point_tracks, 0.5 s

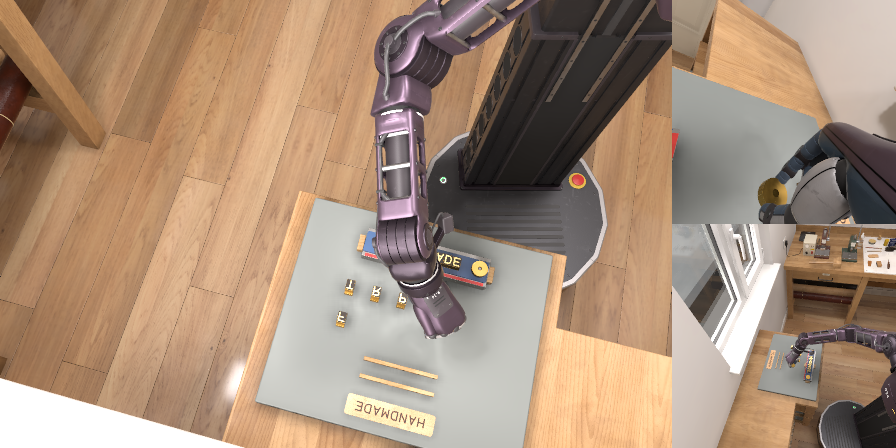R 160 147 1002, 0 35 94, 61 74 -28, 12, tips 13 21 104, 13 54 106, 6 37 56, -8 34 51, -18 33 46. Base. Camera 1071, 0 -35 -94
0: (451.5, 299.0, 0.889)
1: (431.7, 309.6, 1.006)
2: (445.1, 325.5, 0.997)
3: (0.013, 0.021, 0.104)
4: (0.013, 0.054, 0.106)
5: (0.006, 0.037, 0.056)
6: (-0.008, 0.034, 0.051)
7: (-0.018, 0.033, 0.046)
base: (0.000, 0.000, 0.000)

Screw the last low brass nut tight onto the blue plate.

0: (392.5, 228.4, 0.930)
1: (381.2, 250.2, 1.044)
2: (391.6, 256.9, 1.040)
3: (0.013, 0.030, 0.103)
4: (0.014, 0.045, 0.103)
5: (0.006, 0.037, 0.055)
6: (-0.008, 0.034, 0.049)
7: (-0.018, 0.034, 0.044)
